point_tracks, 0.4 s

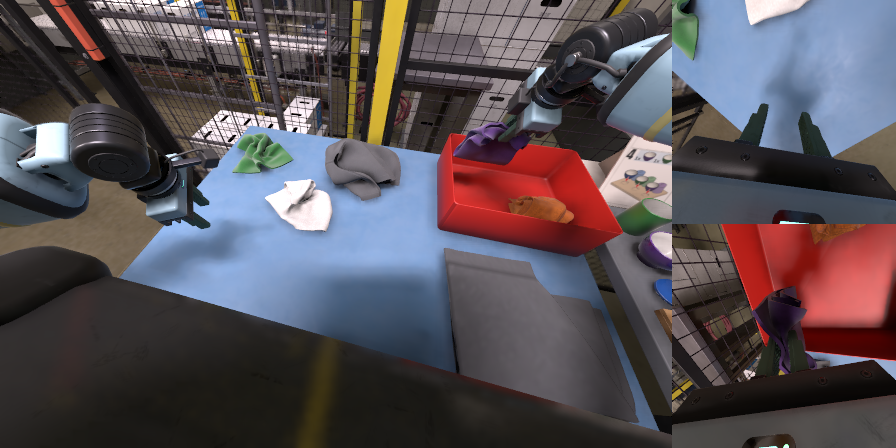R 395 -212 520, 10 17 98, -21 97 -15, 14. L -283 -24 475, -1 36 93, 24 90 -35, 44. Base. Head 14 54. Camera 500, 0 -58 -81
0: (548.5, 93.4, 0.402)
1: (506.0, 125.0, 0.522)
2: (504.5, 138.2, 0.517)
10: (161.0, 181.2, 0.364)
11: (201.9, 225.2, 0.464)
12: (201.0, 198.7, 0.487)
base: (0.000, 0.000, 0.000)
head: (0.251, 0.951)

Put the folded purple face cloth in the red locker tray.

0: (535.2, 108.3, 0.434)
1: (497.8, 137.5, 0.554)
2: (496.8, 147.6, 0.549)
10: (161.0, 181.2, 0.364)
11: (201.9, 225.3, 0.464)
12: (201.0, 198.6, 0.487)
